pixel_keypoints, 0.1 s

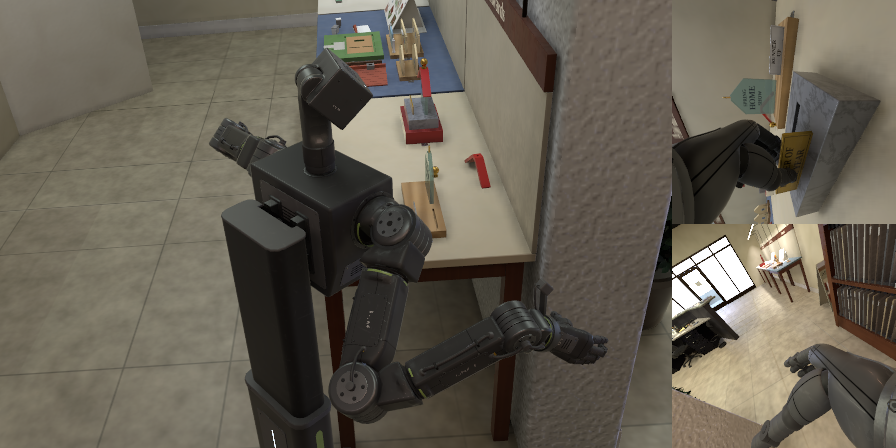R 455 197 1327, 38 -8 92, 82 48 -30, 81, tips 13 -10 103, 18 89 104, 3 90 105, -11 90 102, -24 88 86. L 3 -90 2275, 10 20 98, -98 16 7, 3, tips 12 -32 105, 20 -47 106, 6 -48 105, -9 -36 47, -19 -36 43. Base. Camera 1246, -7 -83 -55

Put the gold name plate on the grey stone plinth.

R735677500 L496443500496458500506456500t500505500i500495500m500495500r500500501l501501501
